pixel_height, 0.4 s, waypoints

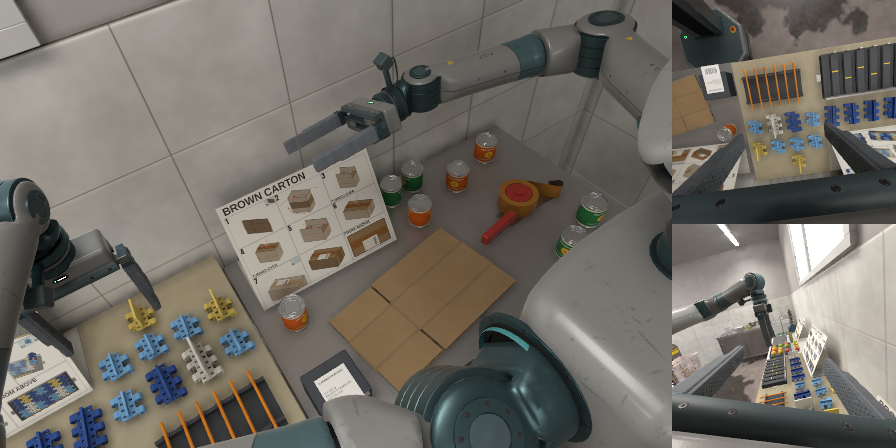R -111 550 640, -85 8 -53, -47 37 80, 128. L -414 621 361, 0 100 0, -85 0 -52, 128. Base. Camera 1077, -8 76 65, 99 10 0

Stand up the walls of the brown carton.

R326148412432572457500 L110322457500500500500 B500500500
